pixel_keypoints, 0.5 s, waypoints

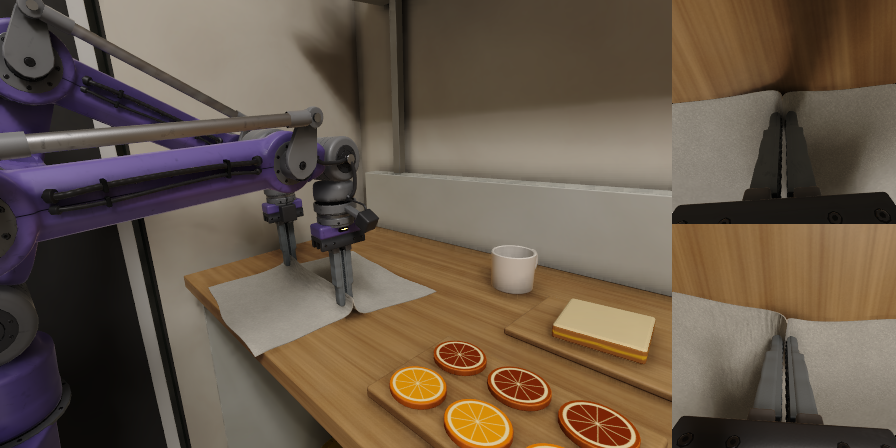R 14 127 634, 10 96 27, -87 22 -45, 3. L -105 81 837, 10 96 27, 87 -22 45, 4. Camera 310, -7 -97 -25

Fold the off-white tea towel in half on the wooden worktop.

R496421456528508484516520485 L440410468466477485461483491
